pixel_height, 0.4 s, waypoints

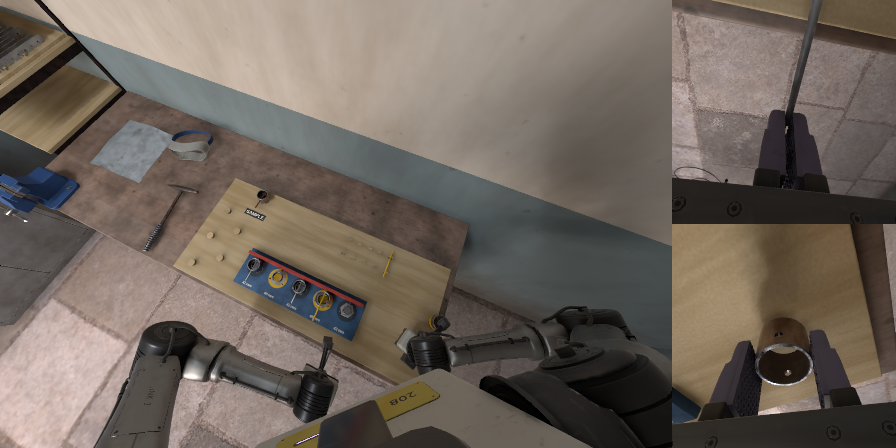R 216 775 -89, 0 100 0, 77 -1 -64, 42. L -47 769 -167, 0 100 0, 91 0 -42, 4. Base. Head -19 69. Camera 830, 0 93 36, 100 0 0

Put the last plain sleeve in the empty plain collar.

R393335109500490500490 L319376061500500500496 B500500500
